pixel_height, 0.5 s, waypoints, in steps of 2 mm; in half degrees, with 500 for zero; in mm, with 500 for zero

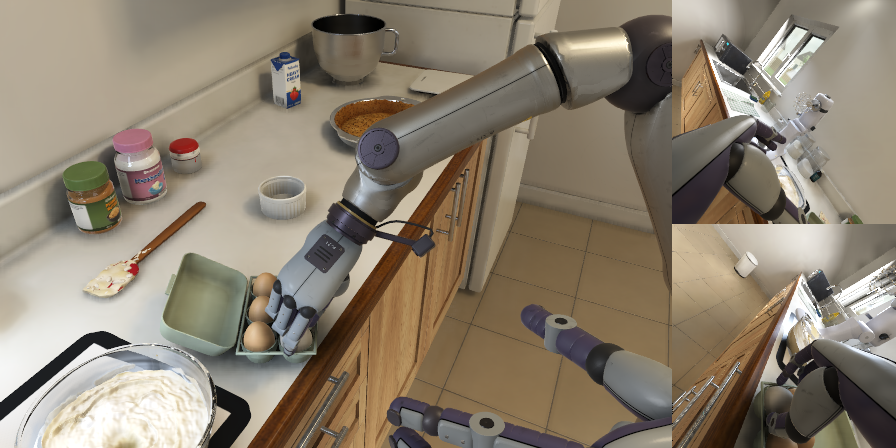R -52 527 502, -30 94 12, -55 -7 -83, 17, tips 16 23 137, 25 79 138, 5 35 95, -11 30 86. L 89 265 218, -64 21 73, 75 -1 66, 106, tips 17 12 136, 28 -115 137, 5 -116 138, -18 -116 134. Camera 1492, 0 58 82, 100 1 0

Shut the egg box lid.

R297315496500500500501t500500500i500500500m500501502r500500501
